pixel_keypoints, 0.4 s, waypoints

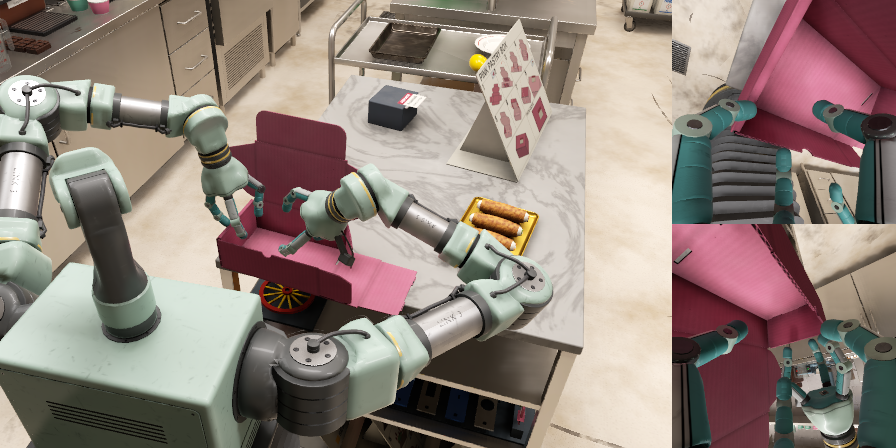R -75 12 1160, -53 27 80, -84 -23 -49, 80, tips 0 -48 147, 42 24 147, -41 24 146. L -194 -6 1224, 21 77 60, 76 -52 40, 62, tips 0 40 146, 34 -19 146, -34 -20 146. Base. Camera 867, 0 -78 -62

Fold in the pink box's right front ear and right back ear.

R533519484507526487466523464t500499500i500500500m499500500 L411409511432464523420501494t500500500i502499500m499500500 B500500500
